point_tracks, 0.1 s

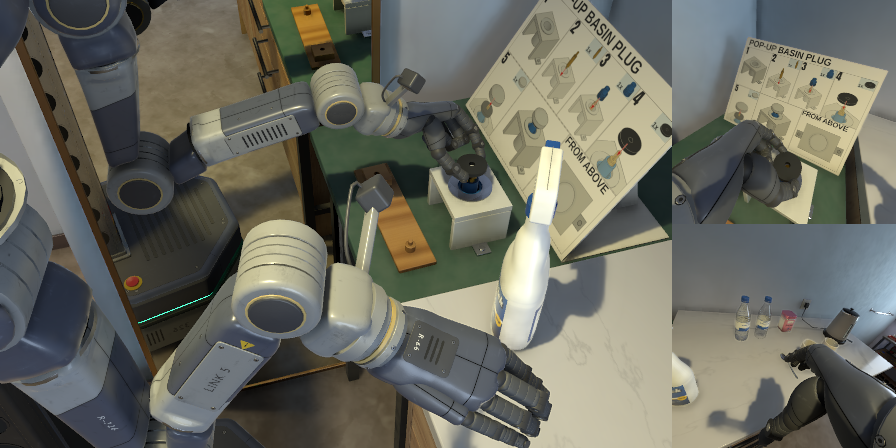R 128 143 673, 31 44 84, 88 20 -43, 96, tips 15 -12 123, 21 106 124, 4 106 125, -13 107 122, -28 104 102. L 200 -92 1088, 62 75 23, -55 63 -55, 26, tips 15 -18 124, 15 -74 125, 6 -45 65, -10 -42 58, -22 -41 52. Base. Camera 866, -4 -68 -73
0: (451.2, 337.3, 0.572)
1: (415.4, 359.9, 0.698)
2: (536.6, 397.2, 0.648)
3: (0.015, -0.012, 0.123)
4: (0.021, 0.106, 0.124)
5: (0.004, 0.106, 0.125)
6: (-0.013, 0.107, 0.122)
7: (-0.028, 0.104, 0.102)
10: (421.9, 97.6, 1.060)
11: (462.4, 170.4, 1.075)
12: (476.3, 152.5, 1.101)
13: (0.015, -0.018, 0.124)
14: (0.015, -0.074, 0.125)
15: (0.006, -0.045, 0.065)
16: (-0.010, -0.042, 0.058)
17: (-0.022, -0.041, 0.052)
base: (0.000, 0.000, 0.000)

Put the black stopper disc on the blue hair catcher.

0: (451.2, 337.4, 0.572)
1: (415.4, 359.8, 0.698)
2: (536.5, 397.1, 0.648)
10: (421.9, 99.3, 1.063)
11: (464.6, 168.9, 1.083)
12: (473.8, 157.0, 1.100)
13: (0.016, -0.025, 0.123)
14: (0.016, -0.067, 0.124)
15: (0.006, -0.044, 0.065)
16: (-0.011, -0.042, 0.058)
17: (-0.021, -0.040, 0.053)
